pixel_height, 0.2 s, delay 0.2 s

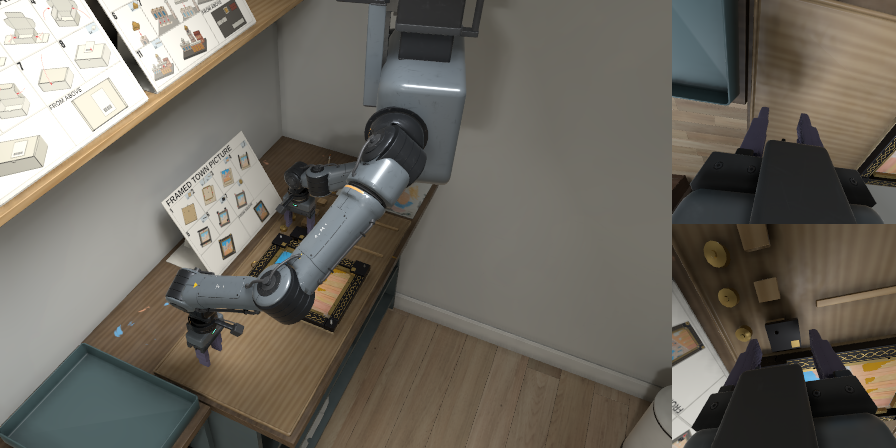R -94 1310 1417, 0 100 0, 90 0 -43, 69. L -298 1266 880, 0 100 0, 43 0 90, 42. Base. Camera 1370, 1 68 74, 100 -2 0

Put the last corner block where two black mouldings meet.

R299230035500500500500 L210352104
